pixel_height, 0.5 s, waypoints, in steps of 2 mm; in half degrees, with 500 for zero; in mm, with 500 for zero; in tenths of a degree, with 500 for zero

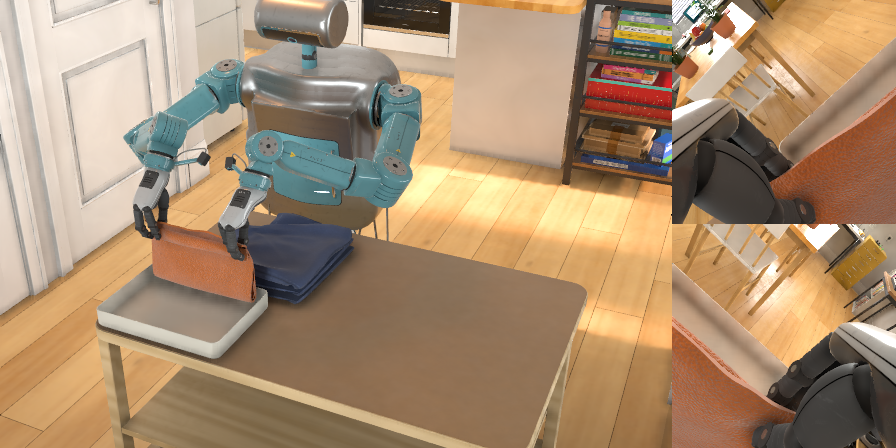R -386 880 1601, 0 100 1, -42 1 -91, 7, tips 15 25 125, 23 46 124, 5 47 125. L -204 880 1519, 0 100 0, 42 0 91, 7, tips 15 -25 125, 20 -47 124, 4 -47 126. Base. Camera 1829, 0 47 88, 100 0 0

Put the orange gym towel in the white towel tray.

R140272443499500501493t501516497i497493497m500496498 L222293443500500500493t501483496i500508496m501504497 B500500500
